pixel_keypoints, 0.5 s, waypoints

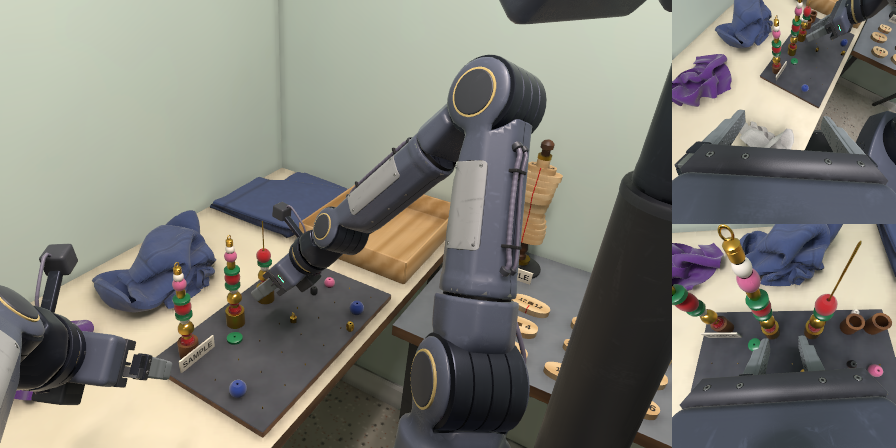R -127 115 987, -61 46 65, 48 -43 76, 41. L -258 162 619, 7 33 94, 99 9 -11, 110. Camera 1489, 3 -86 -51

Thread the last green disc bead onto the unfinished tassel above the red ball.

R442625464392661472415633471 L220691500
